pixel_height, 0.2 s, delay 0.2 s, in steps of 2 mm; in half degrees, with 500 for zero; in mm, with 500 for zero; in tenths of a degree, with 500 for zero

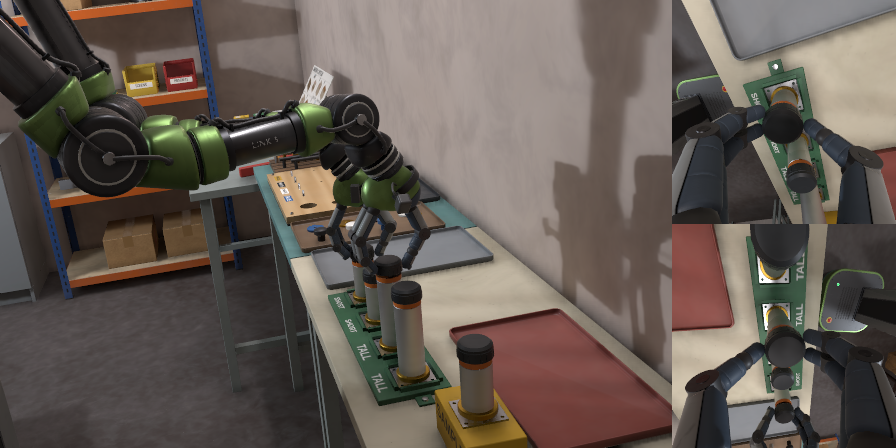R 36 440 1063, -12 99 -3, -96 -12 -26, 42, tips 0 -30 145, 12 29 146, -12 29 146. L -3 490 1255, -3 100 1, 99 3 -17, 42, tips 0 31 145, 12 -28 146, -12 -29 146. Base. Camera 1439, -3 33 94, 99 10 0

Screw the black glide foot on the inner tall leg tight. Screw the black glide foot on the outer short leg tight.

R387260500500566500479t500515496i500488498m500488498 L361249474500566500480t500490498i500508498m500508499 B500500500
